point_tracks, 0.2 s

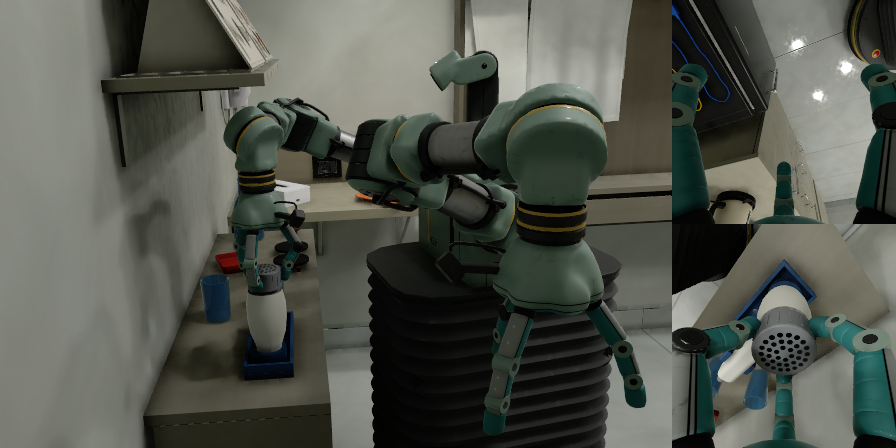R -121 88 1083, 4 96 27, -95 12 -28, 50, tips 0 -33 145, 28 17 146, -29 17 146. L 199 154 616, 4 96 27, -24 -26 94, 142, tips 0 82 147, 71 -41 147, -71 -41 147. Base. Camera 545, -4 -96 -27
0: (258.2, 206.3, 1.050)
1: (283.6, 272.1, 1.093)
2: (242.8, 278.0, 1.073)
3: (0.000, -0.033, 0.145)
4: (0.028, 0.017, 0.146)
5: (-0.029, 0.017, 0.146)
10: (547.3, 265.5, 0.584)
11: (500.8, 346.3, 0.692)
12: (592.9, 430.1, 0.540)
13: (0.000, 0.082, 0.147)
14: (0.071, -0.041, 0.147)
15: (-0.071, -0.041, 0.147)
base: (0.000, 0.000, 0.000)

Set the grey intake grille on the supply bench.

0: (257.5, 204.8, 1.049)
1: (276.6, 269.6, 1.098)
2: (248.5, 277.7, 1.066)
3: (0.000, -0.002, 0.131)
4: (-0.009, -0.005, 0.122)
5: (0.009, -0.005, 0.121)
10: (547.3, 265.8, 0.583)
11: (500.9, 346.4, 0.692)
12: (592.9, 430.5, 0.540)
